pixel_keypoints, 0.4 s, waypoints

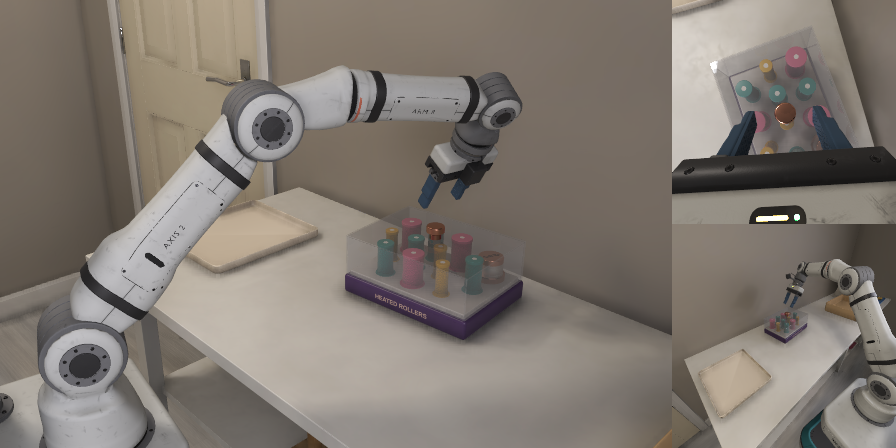R 188 -50 1278, -26 63 74, 84 -23 49, 65. Camera 676, -1 -92 -40

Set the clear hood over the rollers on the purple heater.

R641347469590430468634414475
